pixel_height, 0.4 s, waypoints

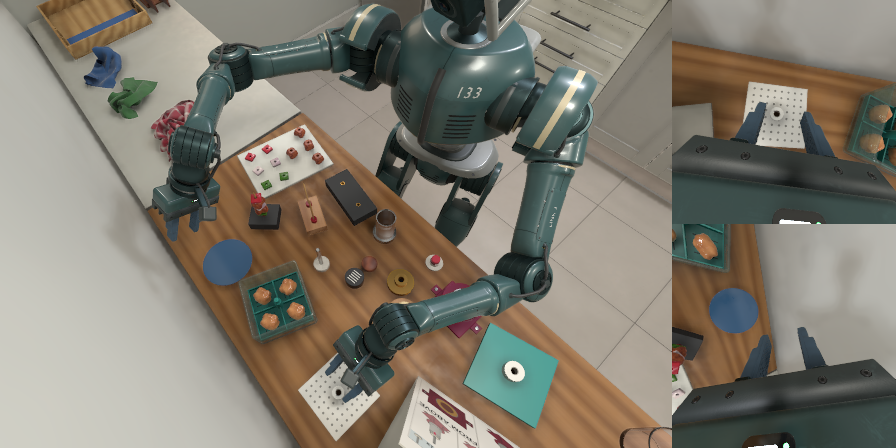R -356 608 331, -43 86 -27, -57 -49 -66, 38. L -44 766 54, -50 79 -36, -58 0 81, 50. Base. Camera 866, -6 88 48, 100 7 0

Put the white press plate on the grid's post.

R179227263499501501500 L338391024503489495500 B500500500
